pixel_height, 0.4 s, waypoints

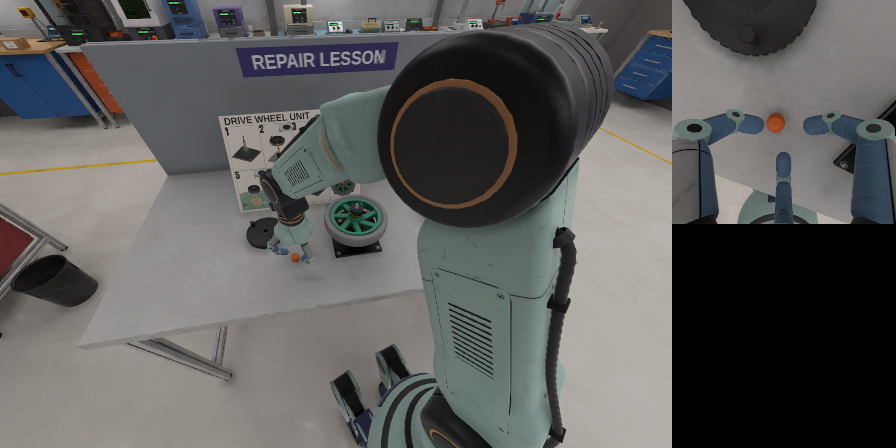R -107 525 358, -4 100 4, 98 3 19, 48, tips 0 -33 134, 27 16 133, -27 15 133. Base. Camera 556, 0 75 66, 100 0 0

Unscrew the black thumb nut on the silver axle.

R314224115519545521503t500499500i503501500m499501500 B500500500
